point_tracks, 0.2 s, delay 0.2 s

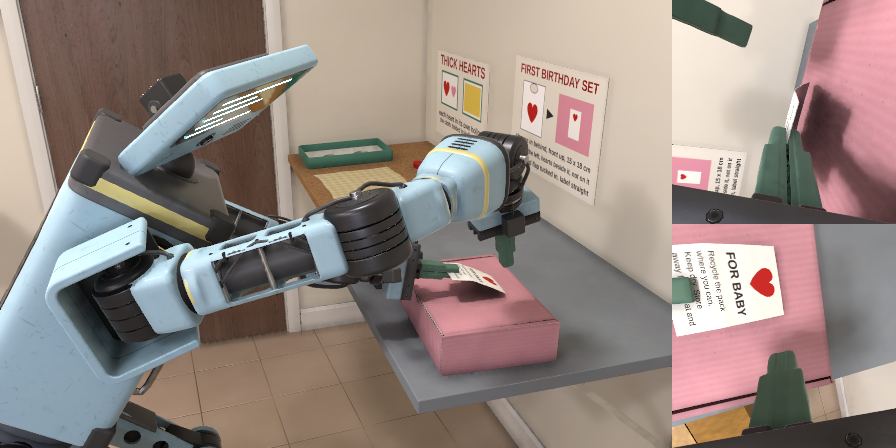R 298 60 1143, 19 81 55, 94 -31 12, 0. L 215 87 1217, 99 8 15, -13 93 35, 0. Base. Camera 672, -4 -93 -37
0: (501.4, 200.5, 1.077)
1: (499.9, 259.3, 1.142)
2: (510.3, 255.7, 1.144)
10: (387.5, 265.5, 1.199)
11: (449.2, 274.8, 1.220)
12: (451.2, 265.1, 1.214)
base: (0.000, 0.000, 0.000)

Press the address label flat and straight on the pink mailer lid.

0: (493.3, 201.2, 1.111)
1: (493.2, 258.3, 1.175)
2: (503.3, 254.6, 1.178)
10: (387.7, 270.4, 1.201)
11: (449.2, 279.5, 1.224)
12: (451.2, 269.8, 1.217)
